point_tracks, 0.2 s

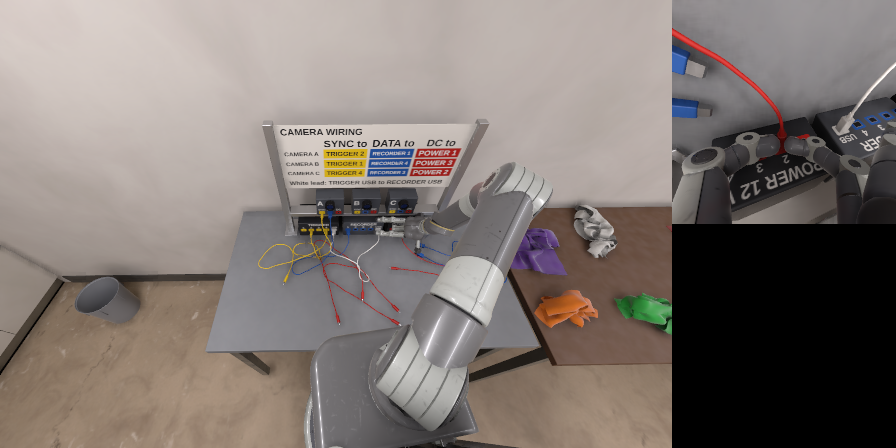R 297 38 1166, -31 14 94, -94 -21 -27, 4, tips 0 -17 158, 30 126 155, 0 10 160, -30 126 156. Base. Camera 988, 0 -62 -79
0: (415.4, 228.0, 1.053)
1: (401.9, 231.8, 1.169)
2: (397.3, 230.7, 1.163)
3: (0.000, -0.017, 0.158)
4: (0.030, 0.126, 0.155)
5: (0.000, 0.010, 0.160)
6: (-0.030, 0.126, 0.156)
base: (0.000, 0.000, 0.000)

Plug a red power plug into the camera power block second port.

0: (415.4, 228.0, 1.053)
1: (401.5, 231.7, 1.169)
2: (397.7, 230.8, 1.163)
3: (0.000, -0.015, 0.157)
4: (0.030, 0.127, 0.155)
5: (0.000, 0.007, 0.158)
6: (-0.030, 0.125, 0.156)
